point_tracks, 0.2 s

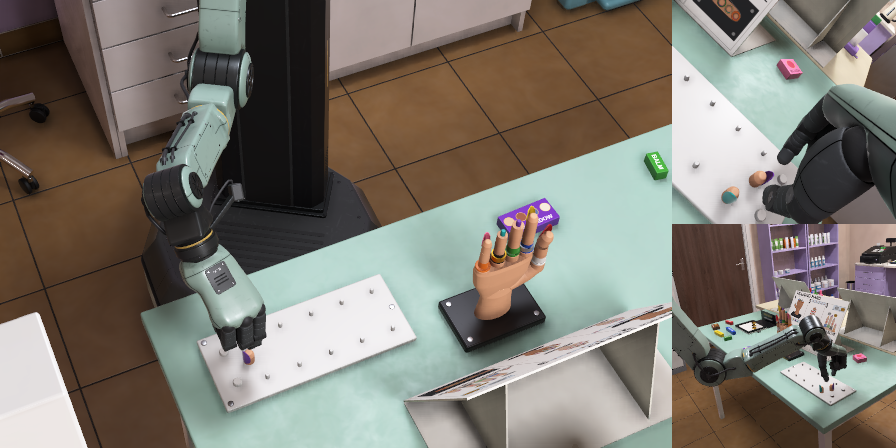R -147 164 1730, -1 61 80, 60 64 -48, 14, tips 19 33 149, 20 80 150, 8 52 90, -13 48 79. Base. Camera 1562, 1 -61 -79
0: (235.4, 285.8, 1.635)
1: (234.0, 321.8, 1.739)
2: (246.3, 337.0, 1.722)
3: (0.019, 0.033, 0.149)
4: (0.020, 0.080, 0.150)
5: (0.008, 0.052, 0.090)
6: (-0.013, 0.048, 0.079)
base: (0.000, 0.000, 0.000)

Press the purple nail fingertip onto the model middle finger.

0: (235.8, 285.5, 1.635)
1: (234.2, 321.8, 1.739)
2: (246.4, 336.9, 1.722)
